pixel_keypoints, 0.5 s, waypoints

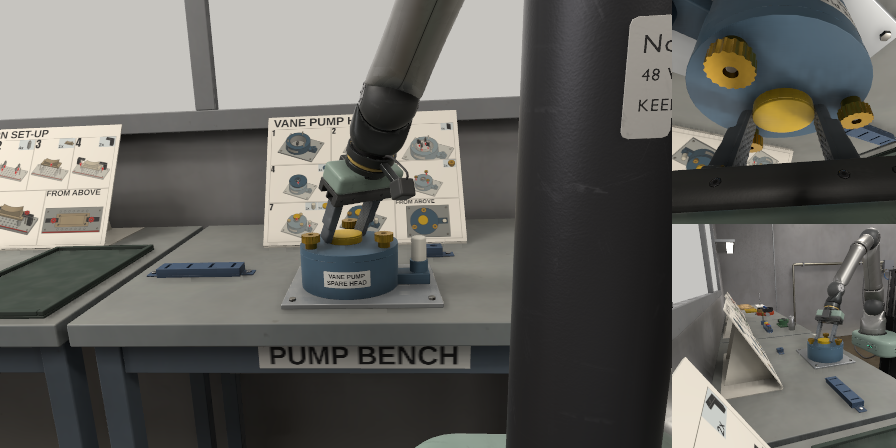R 14 10 760, -24 76 60, -83 16 -53, 54. Camera 272, -4 -97 -22

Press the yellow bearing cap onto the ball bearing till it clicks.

R529409500531498504484512494
